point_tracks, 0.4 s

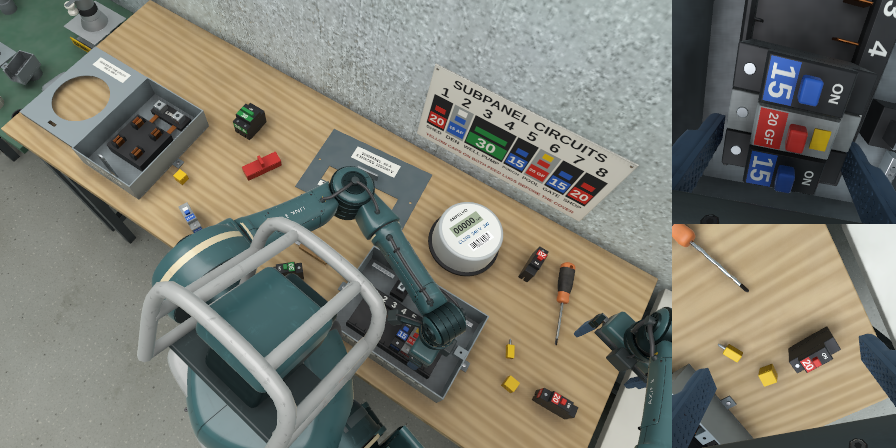R 507 249 943, -1 41 91, 62 71 -32, 110. L 191 264 1090, -2 42 91, 56 -75 35, 87. Base. Camera 1977, 1 -42 -91
0: (641.3, 342.9, 0.834)
1: (578.2, 328.5, 0.964)
2: (633.3, 383.8, 0.923)
10: (433.8, 332.8, 0.981)
11: (435.1, 324.5, 1.109)
12: (410.5, 365.9, 1.071)
base: (0.000, 0.000, 0.000)

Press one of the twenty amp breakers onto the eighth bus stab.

0: (633.9, 353.1, 0.842)
1: (573.9, 342.1, 0.968)
2: (624.7, 387.7, 0.934)
10: (436.0, 329.4, 0.958)
11: (436.9, 321.2, 1.087)
12: (412.2, 363.6, 1.048)
